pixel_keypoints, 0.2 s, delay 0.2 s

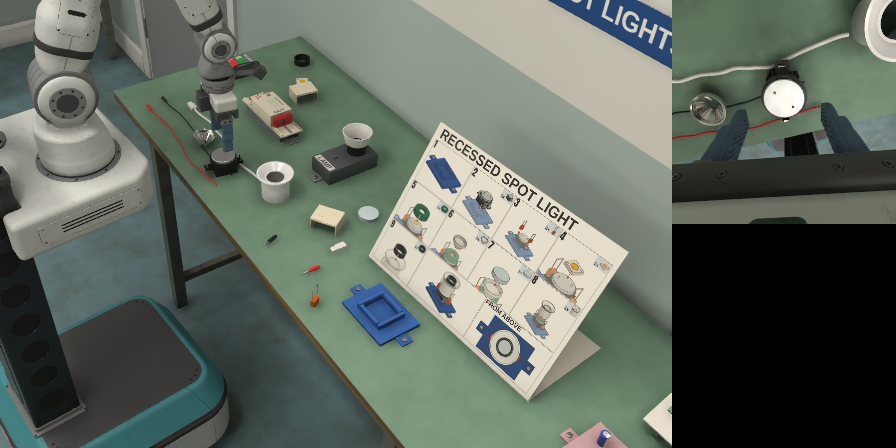R -244 -190 1672, -4 74 67, 40 63 -67, 73. Camera 1086, 4 -74 -67

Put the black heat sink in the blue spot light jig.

R382298503380353503392388503
